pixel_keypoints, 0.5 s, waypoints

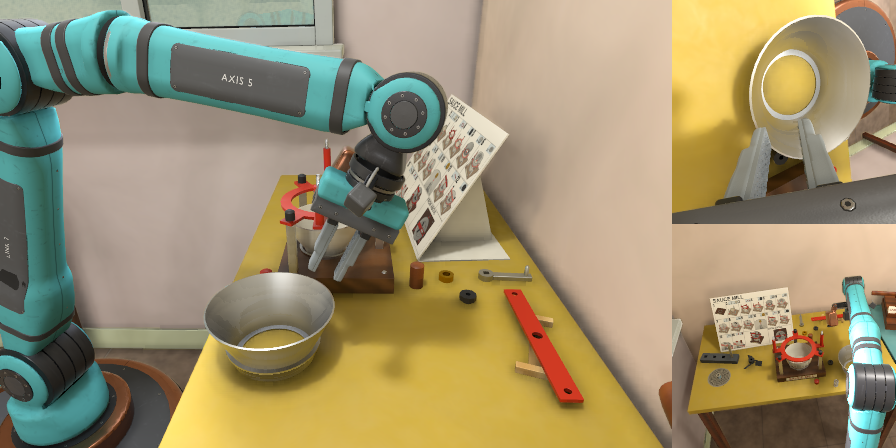R -10 55 598, -41 82 40, -91 -38 -16, 26. Base. Camera 455, -2 -90 -43

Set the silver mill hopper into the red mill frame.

R538519548513629545484611546 B500500500
